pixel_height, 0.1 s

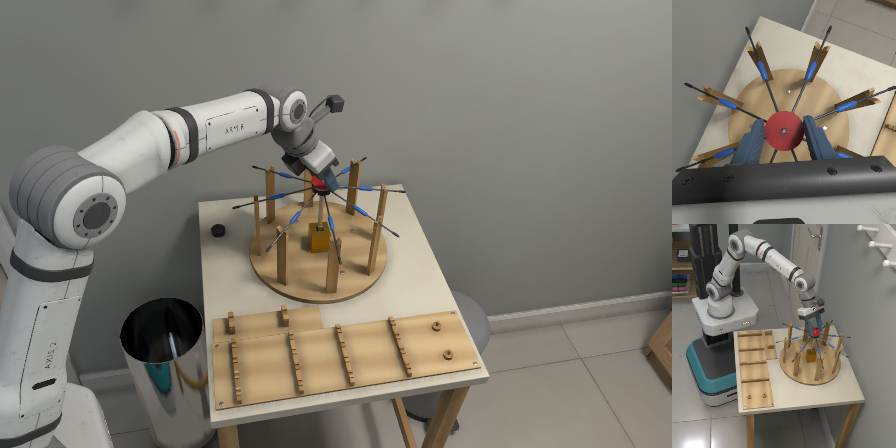R 20 684 853, 35 88 31, 65 1 -76, 45. Camera 880, 4 69 73, 100 -6 0

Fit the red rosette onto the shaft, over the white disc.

R323177195500500500511
